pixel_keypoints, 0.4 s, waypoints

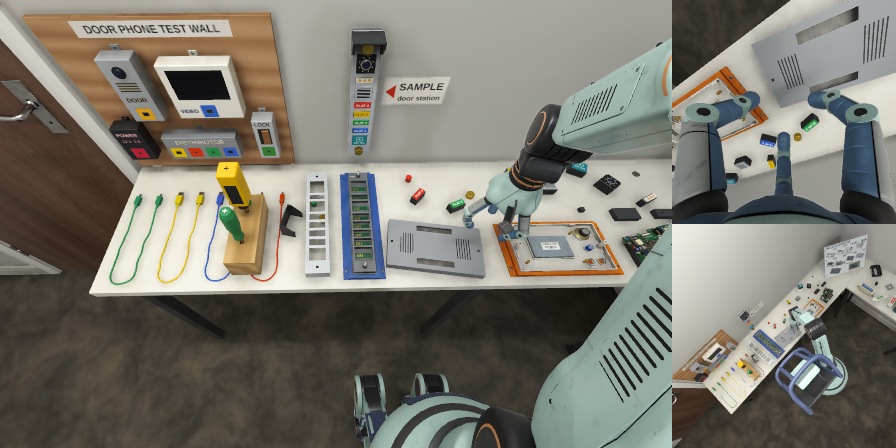R 335 -3 652, 1 51 86, -53 -72 44, 62, tips 0 -39 146, 34 20 146, -34 19 146. Base. Camera 682, 0 -52 -85

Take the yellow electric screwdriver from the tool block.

R610412445608491453575452453t500500500i500500500m500501500
